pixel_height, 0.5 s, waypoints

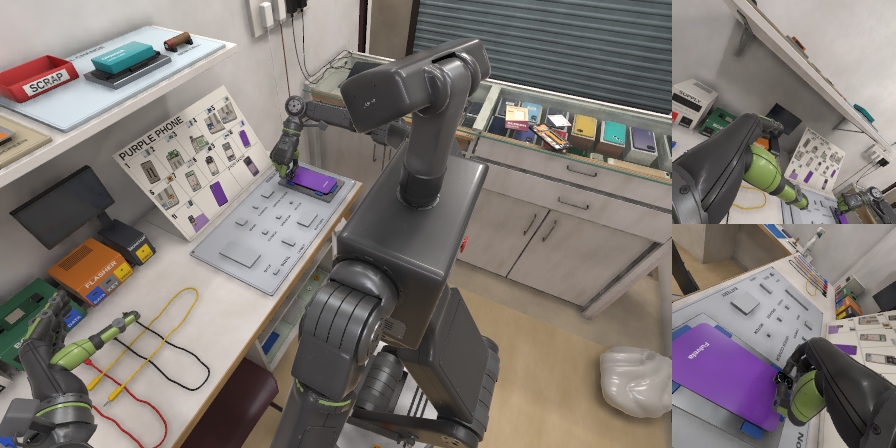R -162 745 876, 0 100 -2, -44 -2 -90, 6, tips 18 31 106, 18 61 108, 7 44 66, -10 42 59, -21 40 53. L -370 464 245, 19 18 97, 97 11 -21, 96, tips 15 12 123, 21 -106 124, 4 -106 125, -13 -107 122, -28 -104 102. Base. Camera 773, -1 75 66, 100 1 0

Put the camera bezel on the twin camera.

R290178020500501500497t500501499i500497499m500500500r500500500l500500500 L094308309t500500500 B500500500
